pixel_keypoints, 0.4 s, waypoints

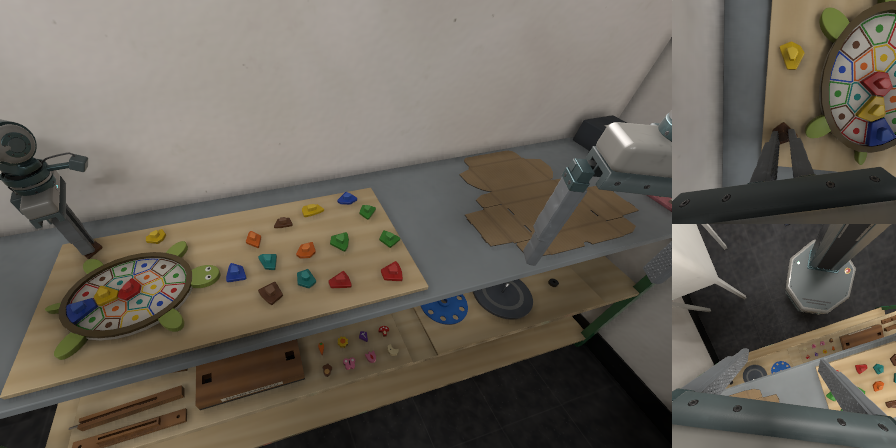R 315 45 394, 0 71 70, -98 -14 14, 128. L -555 45 717, 0 71 71, 50 61 -61, 18. Base. Camera 573, 0 -71 -71

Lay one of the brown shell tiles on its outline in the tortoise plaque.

R825436500823568500691540500 L203446443240517457240508444 B500500500
